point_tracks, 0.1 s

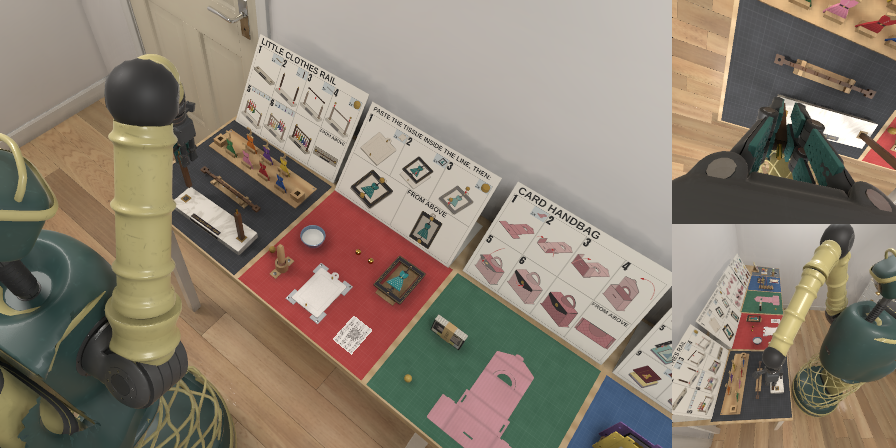R -421 -191 1504, -3 56 83, 79 52 -32, 13. Base. Camera 1310, 4 -57 -82
0: (175.7, 124.5, 1.405)
1: (180.8, 152.1, 1.510)
2: (189.0, 157.8, 1.499)
base: (0.000, 0.000, 0.000)

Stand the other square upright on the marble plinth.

0: (172.6, 133.8, 1.401)
1: (179.1, 162.3, 1.503)
2: (184.2, 165.7, 1.496)
